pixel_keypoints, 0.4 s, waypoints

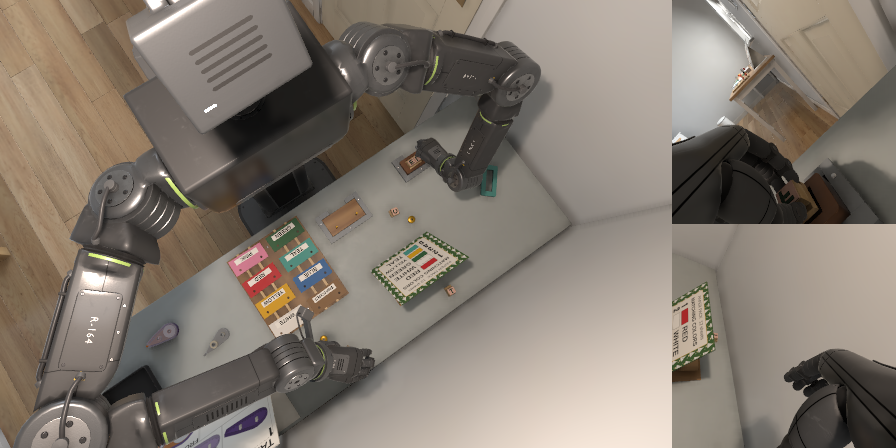R 19 256 791, -1 14 99, 98 22 -3, 81, tips 13 -10 103, 18 89 104, 3 90 105, -11 90 102, -24 88 86. L 267 -213 1156, -12 -2 99, 52 85 8, 14, tips 13 -25 104, 20 -52 105, 5 -51 105, -8 -34 48, -18 -34 43. Base. Camera 1162, 1 -14 -99

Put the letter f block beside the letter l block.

R510703500t500500500r500500500 L602381505589399504586390506t501482494i499508497m500509496r500500501l500500500 B500500500
